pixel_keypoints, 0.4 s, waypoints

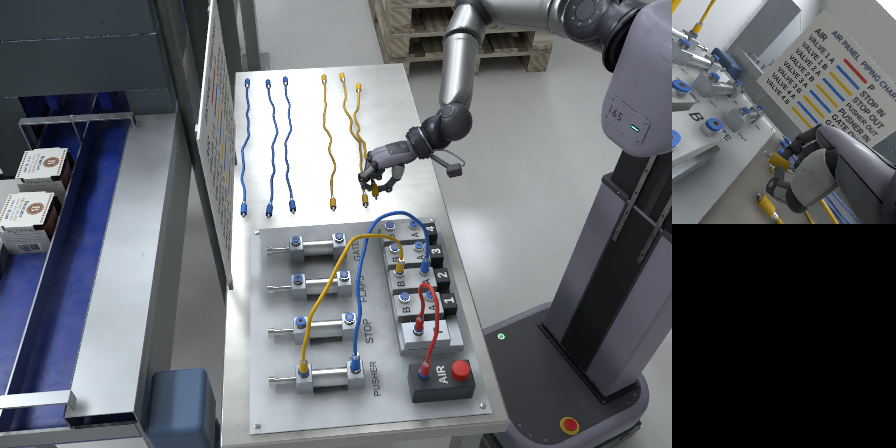R 69 -63 1199, -36 75 55, -90 -14 -40, 2, tips 14 28 90, 15 48 91, 6 38 53, -8 36 47. Base. Camera 893, -1 -69 -73

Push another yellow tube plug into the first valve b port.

R583404445539458453533457450t501507497i501494496m500500500r500499501 B500500500
